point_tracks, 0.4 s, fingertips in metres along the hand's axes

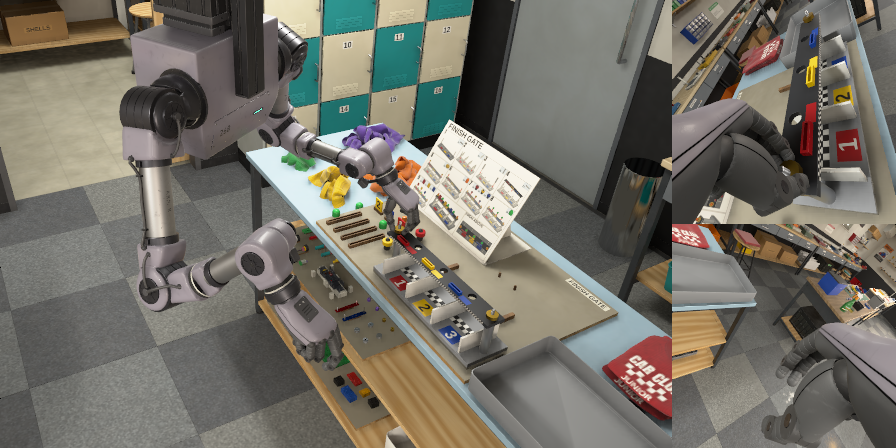R -38 239 1202, -5 82 57, 87 32 -39, 43, tips 15 18 124, 23 76 125, 5 76 125, -11 40 65, -27 38 59. L 179 10 1840, -4 82 57, -86 -32 39, 17, tips 25 -31 123, 22 -64 125, 5 -63 124, -11 -40 59, -27 -38 54. Base. Camera 1203, 4 -82 -57
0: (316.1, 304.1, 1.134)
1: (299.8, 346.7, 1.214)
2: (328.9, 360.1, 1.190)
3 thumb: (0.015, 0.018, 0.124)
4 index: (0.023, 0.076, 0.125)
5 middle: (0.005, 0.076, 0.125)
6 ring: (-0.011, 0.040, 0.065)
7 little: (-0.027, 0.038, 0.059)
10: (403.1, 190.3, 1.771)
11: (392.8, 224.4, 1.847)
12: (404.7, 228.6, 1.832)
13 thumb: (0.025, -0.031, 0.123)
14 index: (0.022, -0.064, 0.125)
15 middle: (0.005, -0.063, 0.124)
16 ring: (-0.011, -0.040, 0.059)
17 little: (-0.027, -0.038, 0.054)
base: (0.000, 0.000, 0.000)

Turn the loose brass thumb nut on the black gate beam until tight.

0: (315.8, 304.3, 1.133)
1: (299.5, 347.0, 1.214)
2: (328.5, 360.4, 1.189)
6 ring: (-0.012, 0.040, 0.065)
10: (402.8, 190.0, 1.770)
11: (395.1, 225.2, 1.842)
12: (401.6, 227.6, 1.834)
13 thumb: (0.016, -0.051, 0.116)
14 index: (0.022, -0.053, 0.121)
15 middle: (0.005, -0.052, 0.120)
16 ring: (-0.011, -0.041, 0.057)
17 little: (-0.027, -0.039, 0.052)
